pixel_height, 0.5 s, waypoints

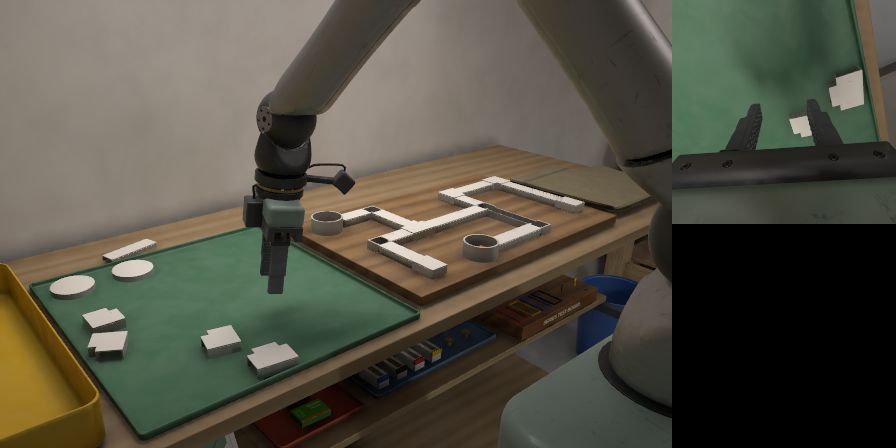R -88 390 789, -11 99 -4, 28 0 -96, 49. Camera 477, 0 37 93, 100 -1 0

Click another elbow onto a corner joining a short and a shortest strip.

R205309067499481502500
